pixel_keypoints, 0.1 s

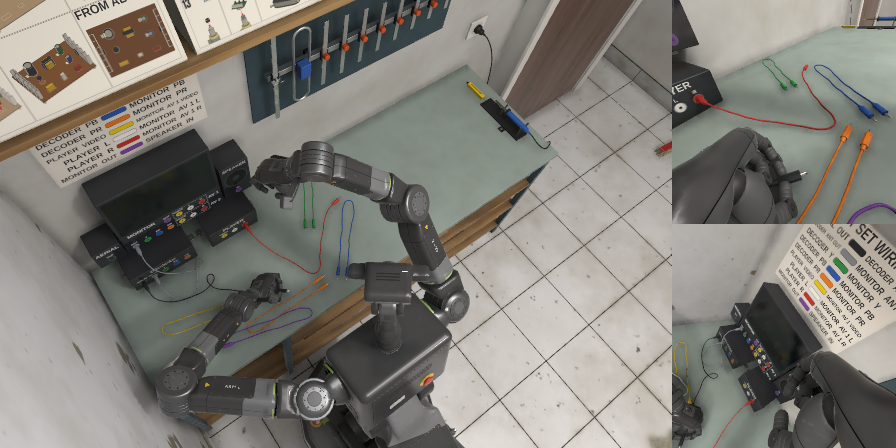R -153 -71 1230, -6 44 89, -91 -40 13, 8, tips 18 31 106, 18 64 108, 7 43 74, -10 40 66, -22 39 60. L -179 220 1663, 45 39 80, 1 90 -44, 0, tips 18 -36 106, 19 -57 108, 7 -44 68, -10 -40 60, -21 -39 55. Base. Camera 1604, 6 -44 -89

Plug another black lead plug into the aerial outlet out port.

R433415500442459500430451501t500500500i500500500m500500500r500500500l500500500 L421578488443600489443591489t500497498i500504498m500500497r500499497l500499498 B500500500
